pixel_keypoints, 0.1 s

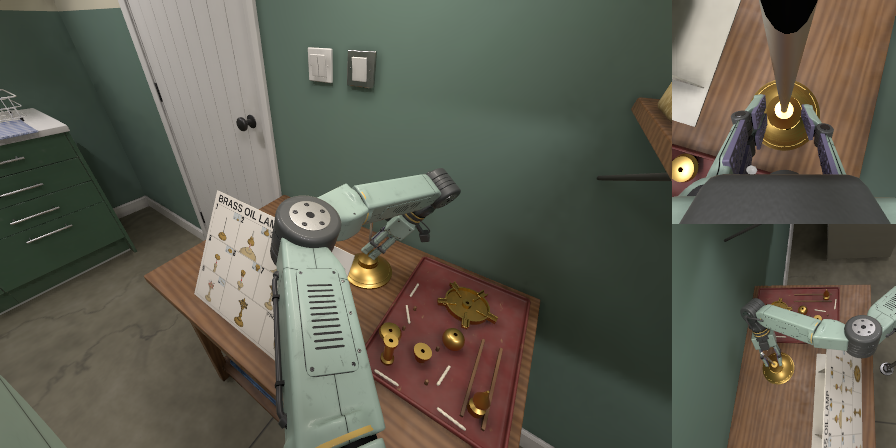R 107 59 775, -51 57 64, 34 -56 76, 46. Base. Camera 613, 0 -81 -59

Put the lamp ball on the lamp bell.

R578483456546536454549513459 B500500500
